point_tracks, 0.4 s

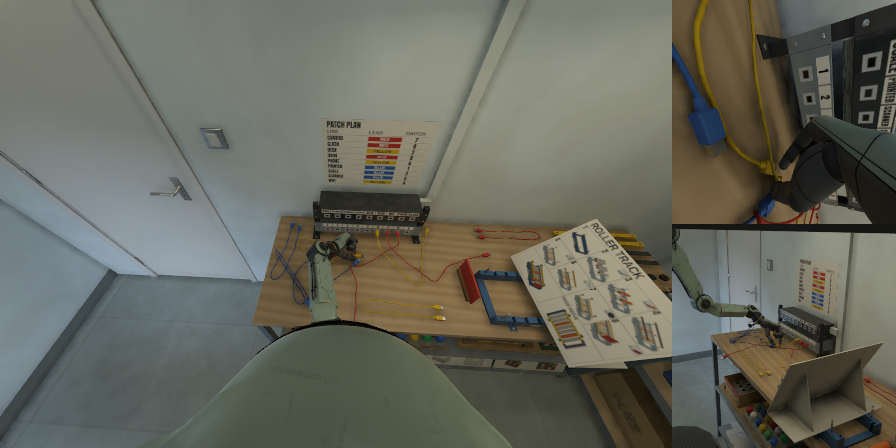R 81 136 1076, 67 51 55, 7 -77 64, 10, tips 19 36 149, 21 77 150, 8 52 89, -13 48 79. Base. Head 2 51. Camera 944, 0 -63 -78
0: (335.2, 240.3, 1.010)
1: (352.5, 255.2, 1.066)
2: (352.6, 249.8, 1.085)
3: (0.019, 0.036, 0.149)
4: (0.021, 0.077, 0.150)
5: (0.008, 0.052, 0.089)
6: (-0.013, 0.048, 0.079)
base: (0.000, 0.000, 0.000)
head: (0.042, 0.890)

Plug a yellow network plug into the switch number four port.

0: (338.0, 241.3, 1.013)
1: (355.1, 256.2, 1.069)
2: (355.2, 250.5, 1.089)
3: (0.019, 0.035, 0.149)
4: (0.020, 0.077, 0.150)
